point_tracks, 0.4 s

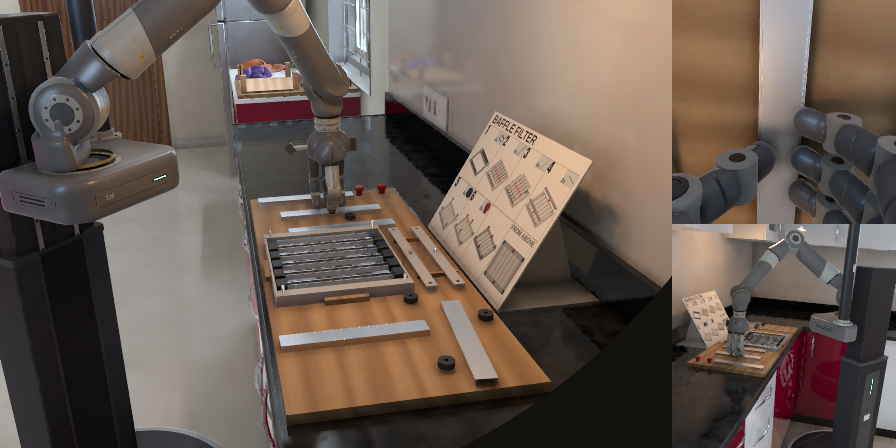R -13 -55 1640, 3 93 36, -17 -35 92, 10, tips 0 -18 176, 30 15 178, 0 15 178, -30 15 179. Base. Camera 586, -3 -93 -36
0: (327.6, 151.2, 1.597)
1: (330.4, 202.1, 1.626)
2: (328.4, 198.0, 1.654)
3: (0.000, -0.018, 0.176)
4: (0.030, 0.015, 0.178)
5: (0.000, 0.015, 0.178)
6: (-0.030, 0.015, 0.179)
base: (0.000, 0.000, 0.000)

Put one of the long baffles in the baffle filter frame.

0: (326.9, 136.7, 1.575)
1: (329.3, 187.9, 1.609)
2: (328.0, 185.4, 1.627)
3: (0.000, -0.008, 0.172)
4: (0.030, 0.010, 0.176)
5: (0.000, 0.010, 0.176)
6: (-0.030, 0.009, 0.176)
